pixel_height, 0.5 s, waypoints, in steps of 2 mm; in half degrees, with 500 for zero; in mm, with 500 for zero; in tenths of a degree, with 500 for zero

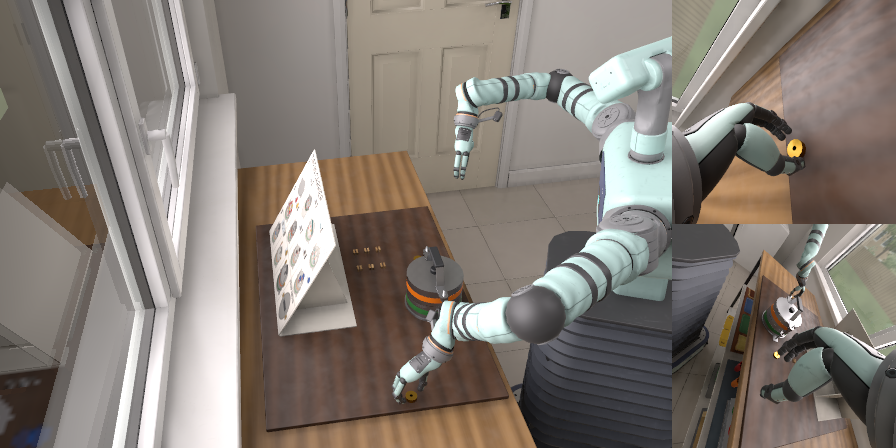R 305 939 1460, -1 100 0, -38 0 -92, 48, tips 13 9 105, 20 69 106, 5 69 105. L 114 1117 861, 0 100 0, 87 0 50, 36, tips 13 -15 105, 20 -63 105, 6 -64 106. Base. Camera 1954, -3 61 80, 100 4 0

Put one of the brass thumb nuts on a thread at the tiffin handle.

R461168508500500500501t500500500m500500500 L410394413500500500496t500496500i500503500m500504500 B500500500
